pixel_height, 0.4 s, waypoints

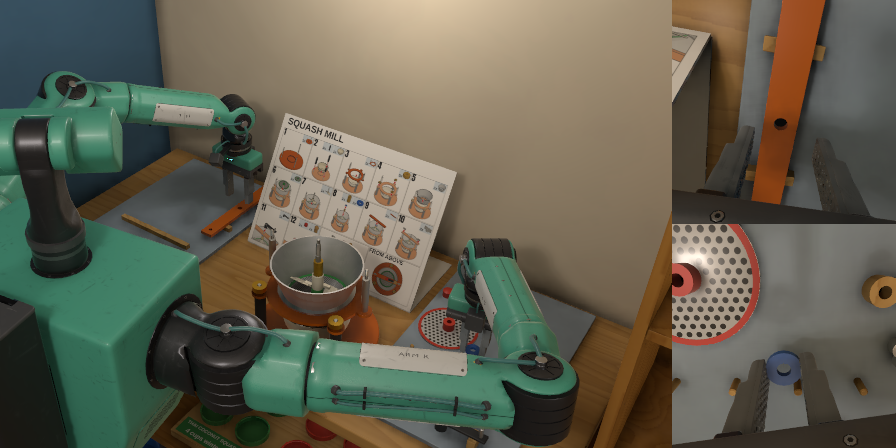R 284 1050 1078, 0 100 0, 92 0 -40, 25. L -196 1042 1557, 0 100 1, -83 -1 56, 46. Base. Camera 1108, 2 58 81, 100 -3 0

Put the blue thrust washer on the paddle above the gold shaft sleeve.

R417285175500500500475 L238193066500500500500
